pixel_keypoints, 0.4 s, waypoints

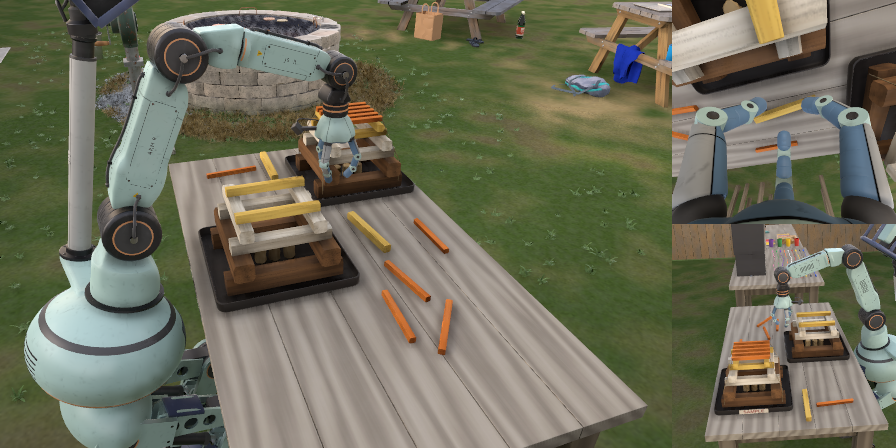R -5 -128 1327, -2 86 51, 40 -46 79, 46, tips 0 -31 147, 27 16 147, -27 16 147. Base. Camera 763, 2 -86 -52

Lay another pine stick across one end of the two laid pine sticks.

R525390534512462538534450527t500500500i500500500m500500500 B500500500
